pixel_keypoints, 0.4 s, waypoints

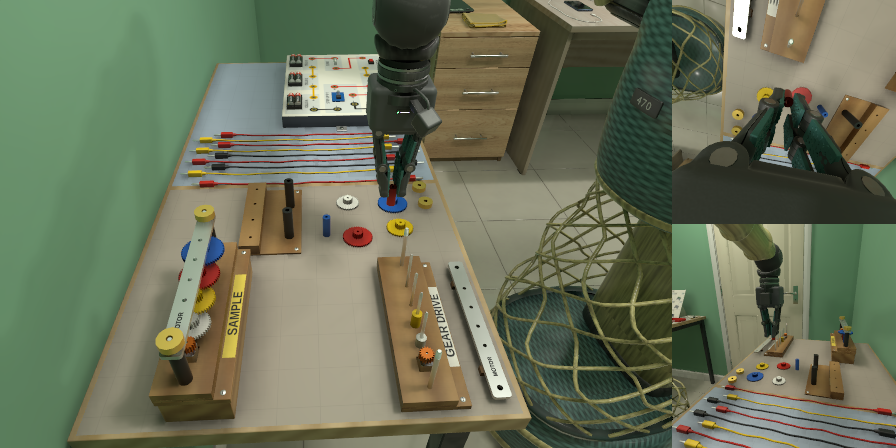R 81 -68 651, -1 76 65, -100 2 -4, 12. Camera 499, 1 -76 -65

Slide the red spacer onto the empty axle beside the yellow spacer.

R594368304588497329571497329
